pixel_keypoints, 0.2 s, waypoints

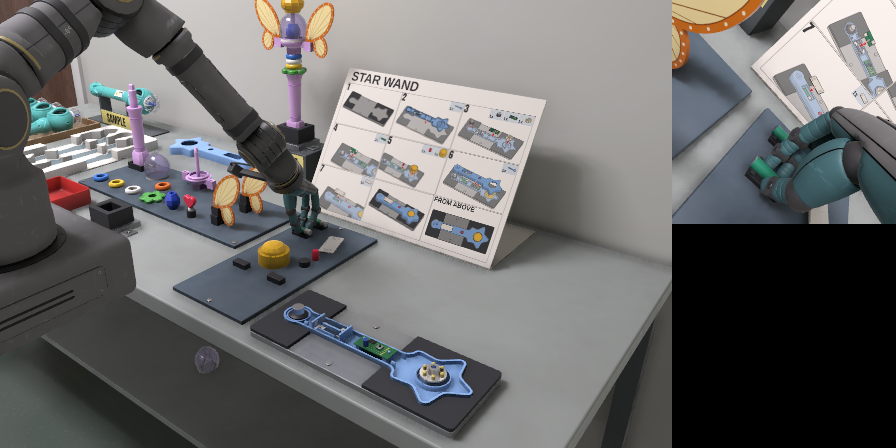R -63 4 1185, 0 90 43, 62 -34 71, 6, tips 13 30 104, 21 48 106, 5 48 105. Base. Camera 527, 0 -90 -43

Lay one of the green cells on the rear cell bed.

R464404491462499493469493490t501510496i498492497m499495498 B500500500
